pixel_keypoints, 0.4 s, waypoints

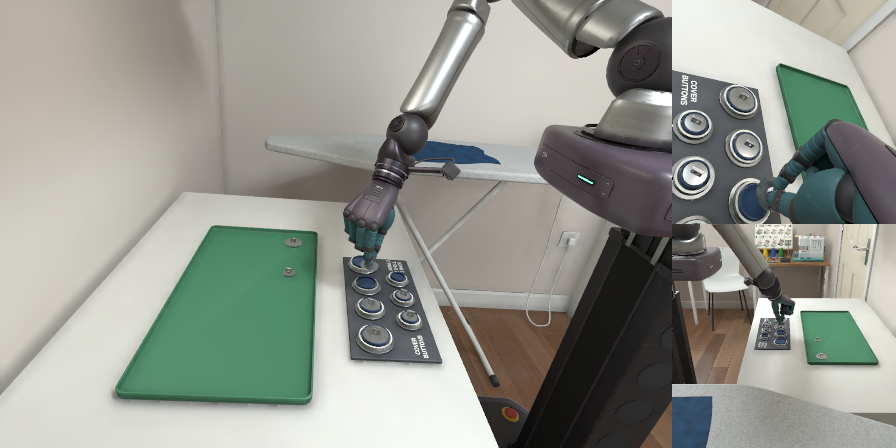R 63 61 701, -9 90 44, -55 32 -77, 0, tips 15 41 125, 16 56 126, 6 45 63, -10 43 56, -22 42 51. Camera 433, 8 -89 -44

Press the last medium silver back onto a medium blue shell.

R540478517534562515528568516t501508497i502491497m500500501r500499500l501500500
